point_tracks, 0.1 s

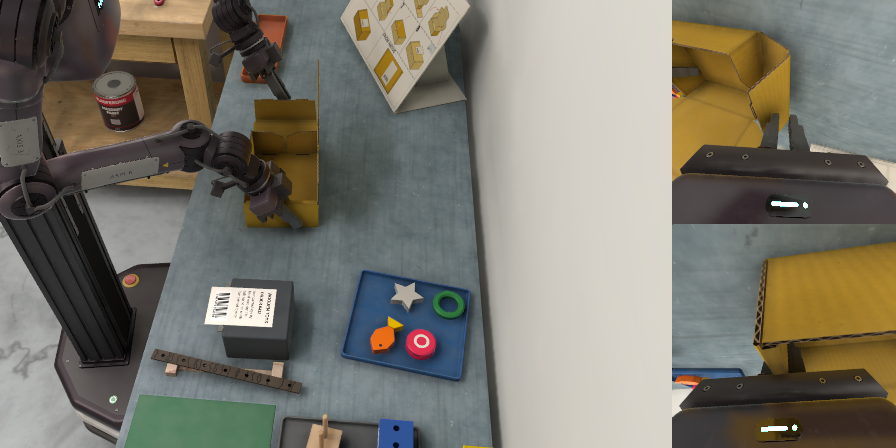R -81 -10 1309, 52 55 65, 1 -77 64, 9. L -115 -280 1436, 48 77 42, 8 -51 86, 13. Base. Camera 1020, 2 -64 -77
0: (259.5, 182.6, 1.231)
1: (294.4, 223.4, 1.300)
2: (295.0, 212.3, 1.319)
10: (254.0, 48.9, 1.386)
11: (284.1, 94.0, 1.450)
12: (281.9, 99.2, 1.422)
base: (0.000, 0.000, 0.000)

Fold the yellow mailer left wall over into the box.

0: (258.7, 189.1, 1.244)
1: (294.4, 227.6, 1.314)
2: (295.0, 220.1, 1.327)
10: (253.3, 50.6, 1.366)
11: (284.0, 96.3, 1.430)
12: (281.7, 101.6, 1.401)
